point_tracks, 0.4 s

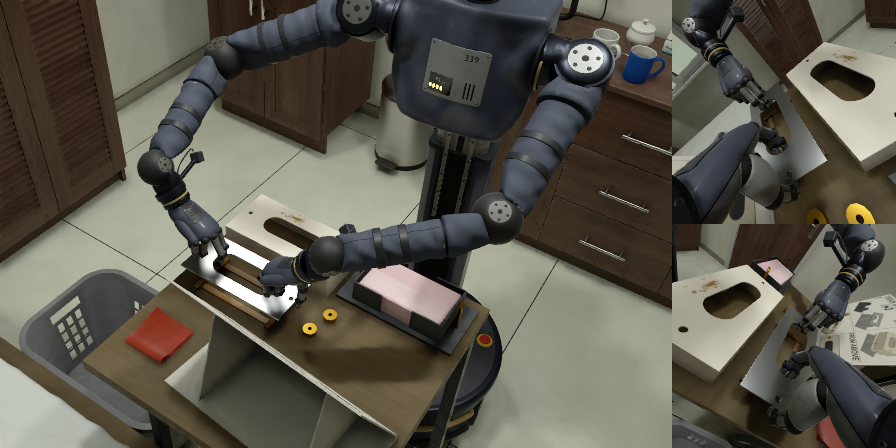R -280 62 1551, -6 73 68, 83 41 -37, 46, tips 15 17 124, 23 78 125, 6 78 126, -10 41 58, -21 41 52. L -104 149 1476, -6 73 69, 84 41 -36, 45, tips 15 -17 124, 24 -77 125, 6 -77 125, -10 -40 60, -21 -40 54. Base. Camera 1974, 5 -73 -69
0: (202.0, 210.9, 1.469)
1: (194.3, 245.4, 1.563)
2: (217.6, 258.3, 1.539)
3: (0.015, 0.017, 0.124)
4: (0.023, 0.078, 0.125)
5: (0.006, 0.078, 0.126)
6: (-0.010, 0.041, 0.058)
7: (-0.021, 0.041, 0.052)
10: (285.0, 254.6, 1.394)
11: (297.3, 302.0, 1.465)
12: (271.9, 288.1, 1.488)
13: (0.015, -0.017, 0.124)
14: (0.024, -0.077, 0.125)
15: (0.006, -0.077, 0.125)
16: (-0.010, -0.040, 0.060)
17: (-0.021, -0.040, 0.054)
base: (0.000, 0.000, 0.000)

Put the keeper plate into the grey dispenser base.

0: (229.9, 193.1, 1.431)
1: (223.2, 230.8, 1.523)
2: (242.0, 240.8, 1.504)
3: (0.015, 0.023, 0.123)
4: (0.024, 0.075, 0.124)
5: (0.006, 0.074, 0.125)
6: (-0.011, 0.042, 0.058)
7: (-0.021, 0.040, 0.053)
10: (317.2, 236.3, 1.355)
11: (325.2, 284.1, 1.429)
12: (304.7, 273.3, 1.447)
13: (0.016, -0.024, 0.124)
14: (0.023, -0.073, 0.125)
15: (0.006, -0.073, 0.125)
16: (-0.010, -0.040, 0.059)
17: (-0.021, -0.041, 0.053)
